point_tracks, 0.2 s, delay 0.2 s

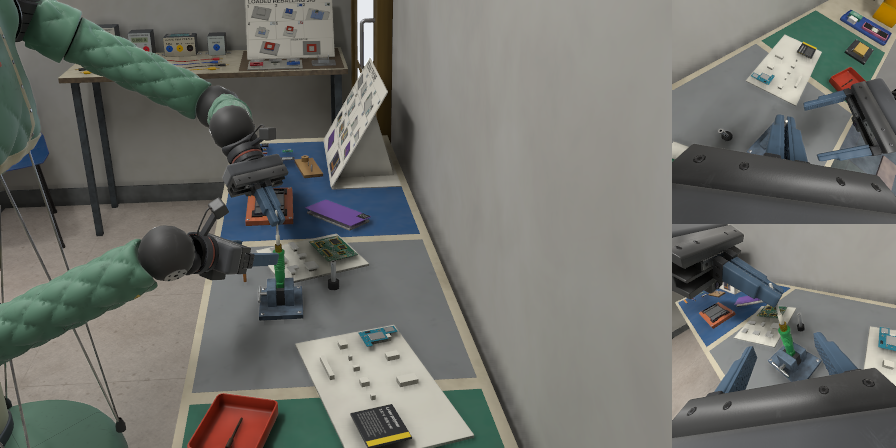R -150 51 1336, 57 2 82, 79 24 -56, 80. L -111 -11 1367, 44 85 -31, -83 25 -50, 3. Base. Camera 743, -2 -91 -42
0: (205.4, 251.8, 1.237)
1: (232.7, 244.1, 1.364)
2: (273.1, 258.6, 1.308)
10: (249.3, 164.1, 1.404)
11: (269.8, 218.5, 1.361)
12: (280.5, 215.5, 1.373)
base: (0.000, 0.000, 0.000)

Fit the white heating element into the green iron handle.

0: (205.4, 251.7, 1.238)
1: (232.7, 244.0, 1.364)
2: (273.1, 258.5, 1.308)
10: (249.4, 166.4, 1.406)
11: (270.6, 220.6, 1.364)
12: (280.0, 218.0, 1.374)
